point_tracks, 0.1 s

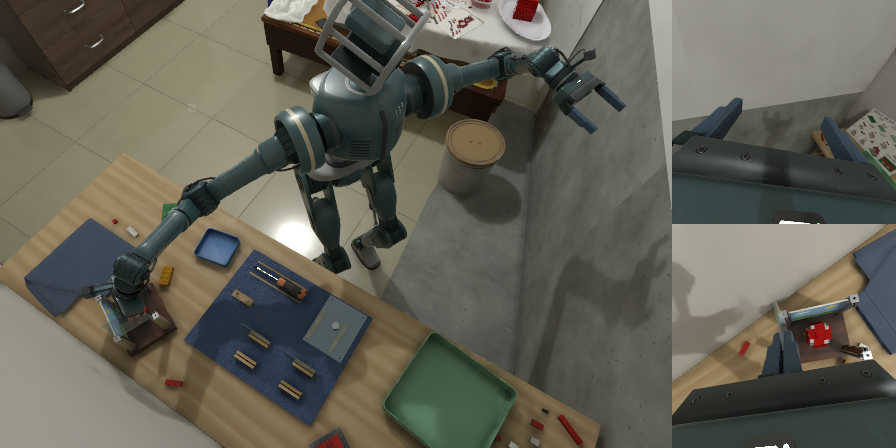R -559 243 1104, -41 67 61, -58 -72 39, 2. L 669 -266 1050, 62 75 -25, -78 54 -32, 110. Base. Camera 1308, 1 -48 -88
0: (126.3, 289.8, 1.031)
1: (122.8, 319.6, 1.100)
2: (119.6, 312.8, 1.109)
10: (568.0, 83.7, 1.080)
11: (588.9, 128.0, 1.029)
12: (619.4, 104.0, 1.070)
base: (0.000, 0.000, 0.000)

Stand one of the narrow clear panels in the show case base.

0: (127.7, 290.8, 1.037)
1: (123.9, 320.1, 1.107)
2: (121.0, 313.9, 1.114)
